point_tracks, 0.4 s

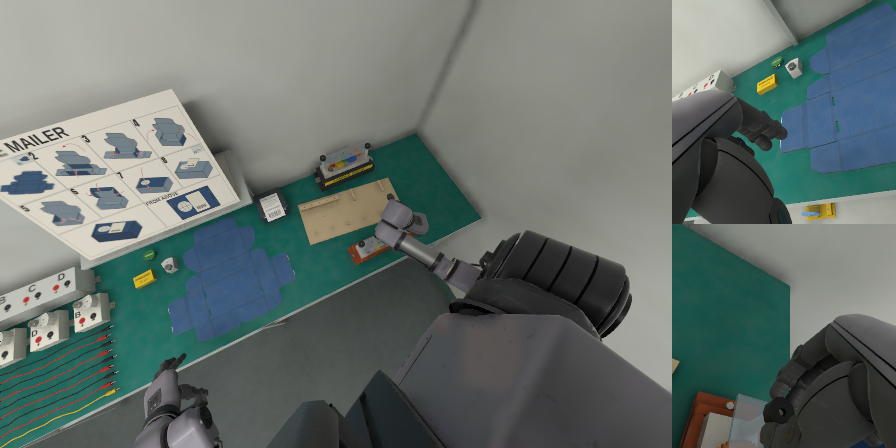R 286 13 875, 0 37 93, 99 -11 4, 20, tips 15 29 124, 22 64 125, 5 65 125, -12 42 58, -27 38 53. L -397 417 614, 0 36 93, 74 62 -24, 96, tips 15 12 123, 26 -105 124, 5 -106 125, -16 -106 122, -40 -102 103. Base. Camera 1729, 0 -36 -93
0: (418.9, 214.0, 0.763)
1: (403.1, 227.0, 0.874)
2: (413.2, 225.9, 0.875)
3: (0.015, 0.029, 0.124)
4: (0.022, 0.064, 0.125)
5: (0.005, 0.065, 0.125)
6: (-0.012, 0.042, 0.058)
7: (-0.027, 0.038, 0.053)
10: (158.0, 389.5, 0.502)
11: (202.9, 392.1, 0.600)
12: (178.1, 358.7, 0.628)
13: (0.015, 0.012, 0.123)
14: (0.026, -0.105, 0.124)
15: (0.005, -0.106, 0.125)
16: (-0.016, -0.106, 0.122)
17: (-0.040, -0.102, 0.103)
base: (0.000, 0.000, 0.000)

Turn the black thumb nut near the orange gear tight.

0: (418.9, 214.1, 0.763)
1: (404.4, 230.4, 0.869)
2: (411.9, 222.4, 0.881)
3: (0.015, 0.026, 0.124)
4: (0.022, 0.067, 0.125)
5: (0.005, 0.069, 0.125)
10: (158.1, 389.8, 0.502)
11: (203.0, 392.4, 0.600)
12: (178.2, 359.0, 0.628)
